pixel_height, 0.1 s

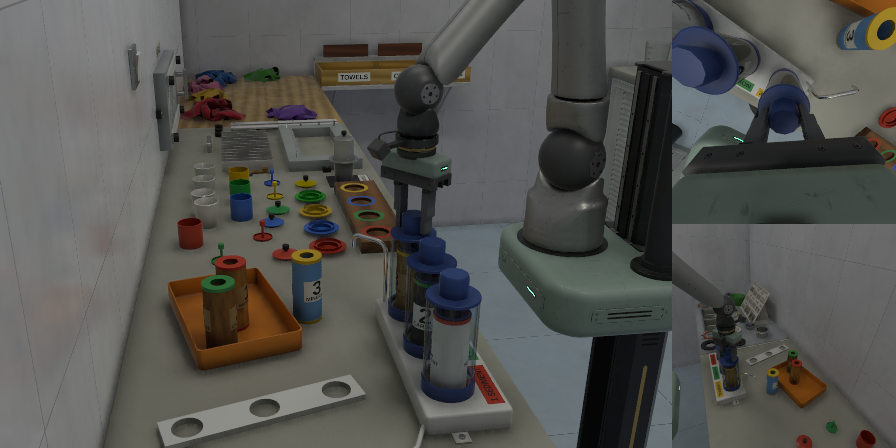R 130 453 1144, 0 100 0, -72 0 69, 41. Base. Camera 660, 0 37 93, 100 0 0

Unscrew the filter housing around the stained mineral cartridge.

R413221208500441500490
